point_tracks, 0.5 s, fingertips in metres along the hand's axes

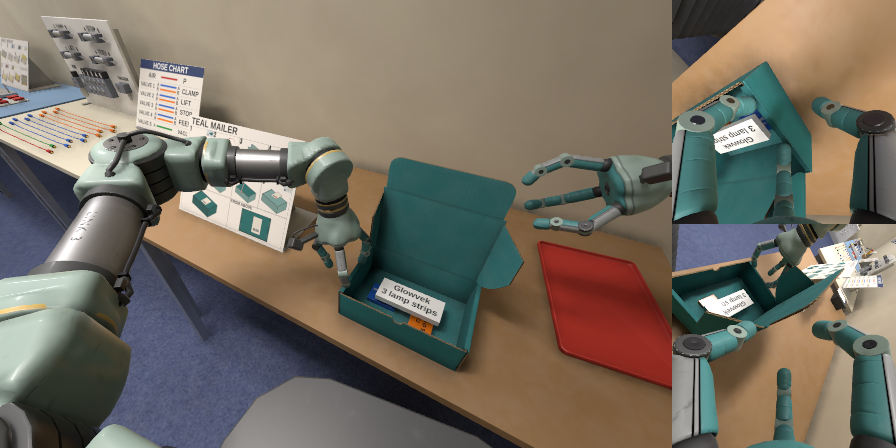R 341 -37 465, -84 20 50, 12 -84 53, 67, tips 0 -41 147, 36 21 147, -36 21 147. L 20 94 596, 17 81 57, -86 -16 49, 66, tips 0 41 147, 36 -20 146, -35 -21 147. Base. Head 20 40. Camera 1349, 0 -76 -65
0: (633.8, 182.1, 0.405)
1: (542.9, 222.5, 0.442)
2: (529.1, 181.9, 0.488)
3 thumb: (0.000, -0.041, 0.147)
4 index: (0.036, 0.021, 0.147)
5 middle: (-0.036, 0.021, 0.147)
10: (335.1, 221.4, 0.528)
11: (327.7, 261.5, 0.617)
12: (362.2, 271.0, 0.575)
13 thumb: (0.000, 0.041, 0.147)
14 index: (0.036, -0.020, 0.146)
15 middle: (-0.035, -0.021, 0.147)
base: (0.000, 0.000, 0.000)
head: (0.353, 0.700)

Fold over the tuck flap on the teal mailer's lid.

0: (556.1, 176.6, 0.446)
1: (479.4, 215.2, 0.485)
2: (471.4, 176.9, 0.527)
4 index: (0.035, 0.020, 0.147)
5 middle: (-0.036, 0.021, 0.146)
10: (335.5, 225.9, 0.535)
11: (327.2, 264.5, 0.624)
12: (361.5, 274.7, 0.583)
14 index: (0.036, -0.020, 0.148)
15 middle: (-0.036, -0.020, 0.147)
